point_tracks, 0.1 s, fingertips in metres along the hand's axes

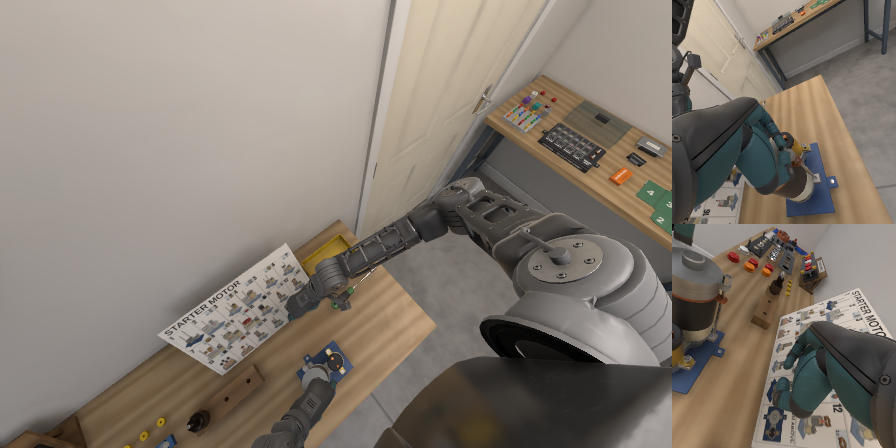R -96 273 816, 0 43 90, -88 43 -20, 5, tips 17 32 107, 18 62 108, 6 43 74, -10 40 66. L -31 460 694, 7 46 89, -59 73 -34, 1, tips 18 -35 106, 19 -55 108, 6 -46 62, -10 -43 56. Base. Camera 1027, 0 -43 -90
0: (299.7, 304.4, 0.708)
1: (308.1, 308.1, 0.819)
2: (300.8, 312.2, 0.813)
3 thumb: (0.017, 0.032, 0.107)
4 index: (0.018, 0.062, 0.108)
5 middle: (0.006, 0.043, 0.074)
6 ring: (-0.010, 0.040, 0.066)
10: (317.8, 402.0, 0.588)
11: (321.1, 399.1, 0.691)
12: (325.8, 391.6, 0.698)
13 thumb: (0.018, -0.035, 0.106)
14 index: (0.019, -0.055, 0.108)
15 middle: (0.006, -0.046, 0.062)
16 ring: (-0.010, -0.043, 0.056)
base: (0.000, 0.000, 0.000)

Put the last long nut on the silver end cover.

0: (299.7, 304.5, 0.708)
1: (308.1, 308.2, 0.819)
2: (300.8, 312.2, 0.813)
3 thumb: (0.017, 0.031, 0.106)
10: (318.0, 401.7, 0.592)
11: (321.2, 398.7, 0.694)
12: (325.8, 391.4, 0.701)
13 thumb: (0.018, -0.040, 0.103)
14 index: (0.020, -0.049, 0.105)
